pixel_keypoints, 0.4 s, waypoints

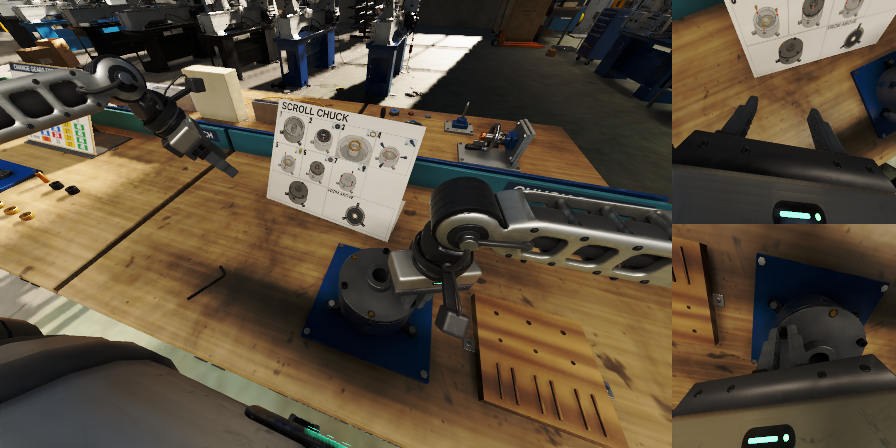R 133 132 387, 0 68 73, -100 7 -6, 12. L -256 -142 521, 42 38 83, 56 61 -56, 70. Base. Head 19 47. Camera 492, 0 -68 -73

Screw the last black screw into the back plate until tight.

R596560524579615518568617520 L338350500 B500500500 E500499
